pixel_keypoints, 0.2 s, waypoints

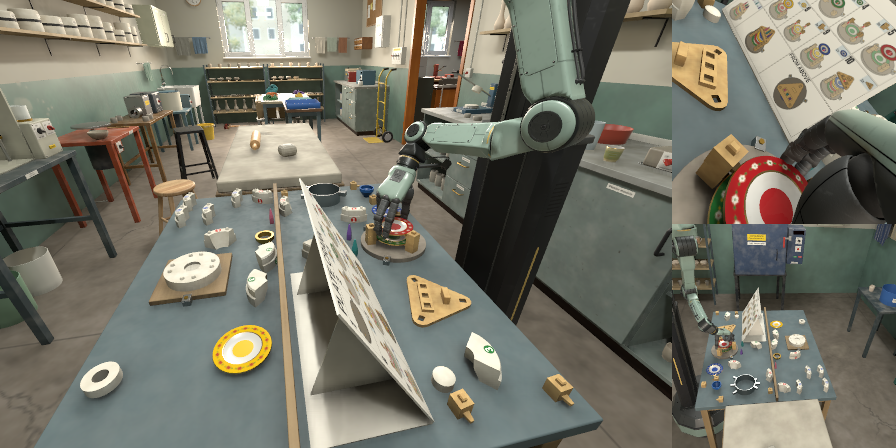R 172 -1 895, -3 87 50, -65 36 -67, 104, tips 19 -6 149, 30 117 151, 8 117 150, -13 52 67. Base. Camera 501, -1 -88 -48

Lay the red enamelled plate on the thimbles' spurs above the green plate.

R562444501566490496547510507t500522503i499489502m500489499r500500500 B500500500
